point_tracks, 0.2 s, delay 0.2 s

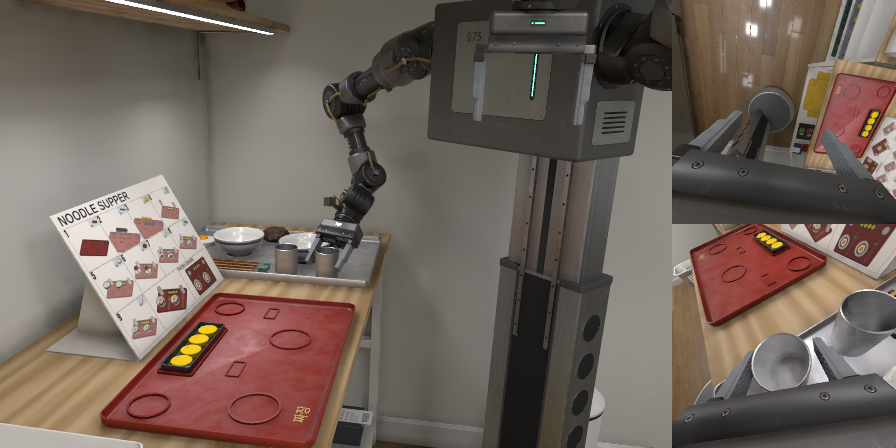R -30 98 1428, -42 77 -48, -85 -15 50, 78. L 243 -141 721, -2 96 27, -97 -8 22, 110. Base. Camera 1324, 2 -96 -26
0: (342.6, 225.0, 1.486)
1: (339.6, 265.4, 1.404)
2: (306.9, 258.1, 1.453)
10: (536.6, 12.0, 0.689)
11: (473.2, 110.3, 0.735)
12: (580.1, 114.3, 0.706)
base: (0.000, 0.000, 0.000)

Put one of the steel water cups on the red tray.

0: (342.7, 225.4, 1.487)
1: (335.4, 264.8, 1.411)
2: (311.0, 259.4, 1.447)
10: (536.5, 12.1, 0.689)
11: (473.2, 110.3, 0.735)
12: (580.1, 114.4, 0.706)
